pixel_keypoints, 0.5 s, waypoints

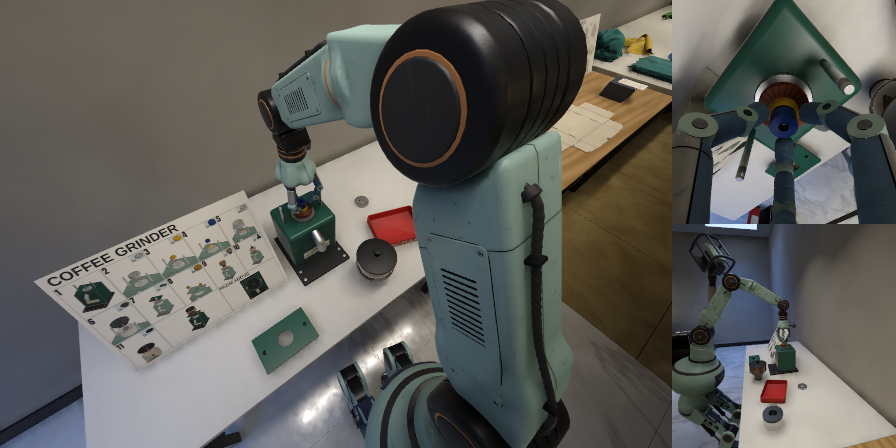R -92 -60 644, 0 60 80, 74 54 -40, 30, tips 0 -23 146, 20 12 147, -20 12 146. Base. Head -22 53. Camera 1453, 0 -60 -80

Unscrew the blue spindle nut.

R458411500459460496470470505t500505500i495496500m505497500 B500500500
